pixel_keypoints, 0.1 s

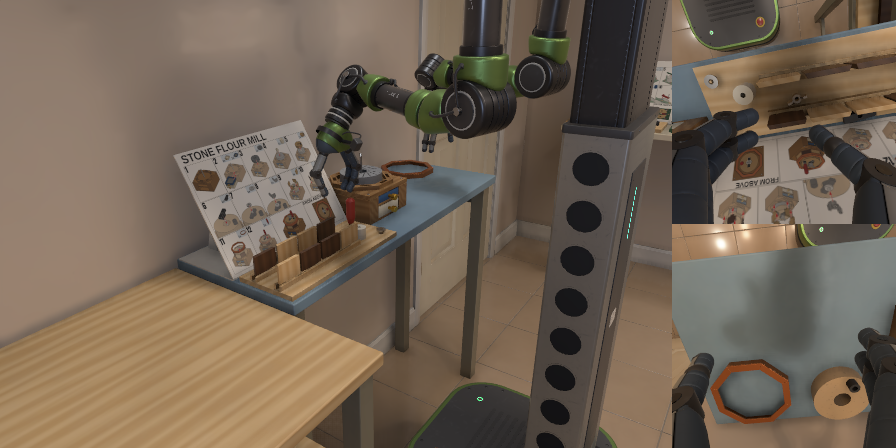R 323 -253 1705, 3 93 37, -62 31 -73, 126, tips 0 -75 145, 12 75 146, -12 74 146. L 0 -85 1278, 3 93 37, -80 24 -54, 46, tips 0 32 146, 12 -31 146, -12 -31 146. Base. Camera 1387, -3 -92 -38

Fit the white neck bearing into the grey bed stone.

R604320500613371500590385501t500500500i500500500m500500500 L516401542506476547528469535t500500500i500500500m500500500 B500500500
